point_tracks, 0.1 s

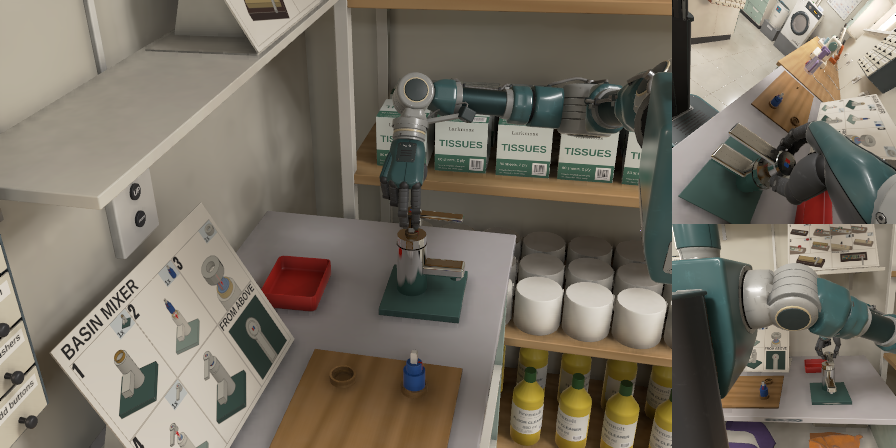R 141 -16 1457, 5 87 49, -23 48 -84, 31, tips 16 25 124, 25 70 125, 5 72 125, -10 42 57, -22 41 51. Base. Camera 1753, -5 -87 -48
0: (411.5, 155.0, 1.399)
1: (413.5, 208.1, 1.479)
2: (409.3, 221.2, 1.436)
3: (0.016, 0.025, 0.124)
4: (0.025, 0.070, 0.125)
5: (0.005, 0.072, 0.125)
6: (-0.010, 0.042, 0.057)
7: (-0.022, 0.041, 0.051)
base: (0.000, 0.000, 0.000)

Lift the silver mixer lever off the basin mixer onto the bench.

0: (411.6, 148.4, 1.394)
1: (413.0, 203.9, 1.468)
2: (410.0, 213.1, 1.437)
3: (0.018, 0.060, 0.110)
4: (0.022, 0.050, 0.119)
5: (0.005, 0.053, 0.118)
6: (-0.011, 0.042, 0.056)
